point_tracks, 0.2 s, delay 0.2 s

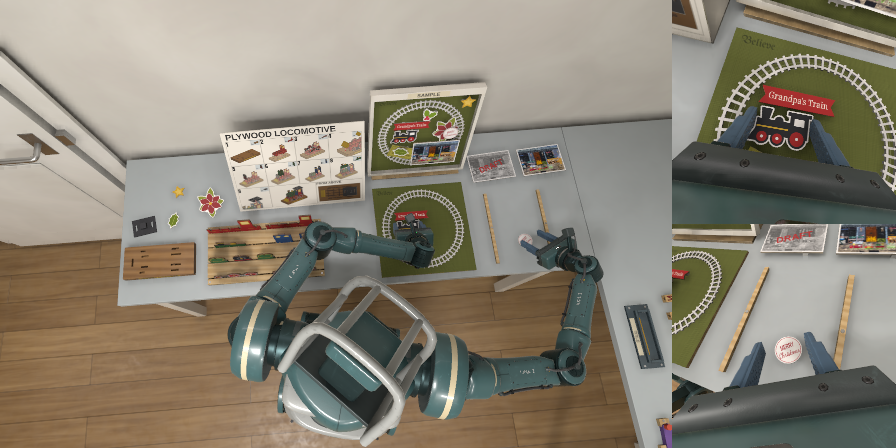R 621 47 1388, -36 -37 86, 86 -50 14, 55. L 235 7 1435, -3 -38 92, 100 -7 1, 73. Base. Camera 1398, -1 -29 -96
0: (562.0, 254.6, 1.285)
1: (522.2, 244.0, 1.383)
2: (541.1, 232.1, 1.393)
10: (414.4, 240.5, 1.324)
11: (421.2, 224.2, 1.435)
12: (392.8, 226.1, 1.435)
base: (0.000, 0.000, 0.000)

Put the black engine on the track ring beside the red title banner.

10: (414.3, 240.7, 1.326)
11: (423.4, 224.3, 1.437)
12: (390.4, 226.4, 1.436)
